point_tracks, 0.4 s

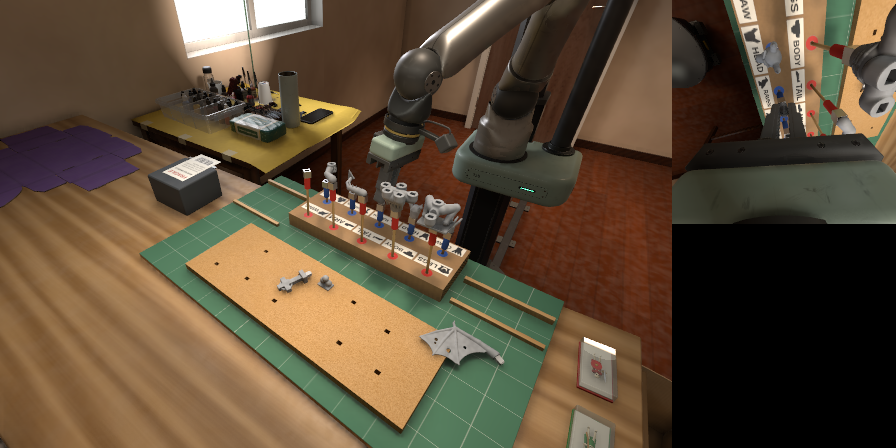R 92 -57 686, -17 80 57, -64 35 -68, 11. Base. Camera 491, 0 -79 -61
0: (399.3, 135.6, 0.617)
1: (386.5, 191.3, 0.697)
2: (377.6, 196.0, 0.675)
base: (0.000, 0.000, 0.000)

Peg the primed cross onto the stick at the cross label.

0: (399.6, 135.3, 0.617)
1: (388.1, 190.4, 0.700)
2: (376.5, 196.6, 0.671)
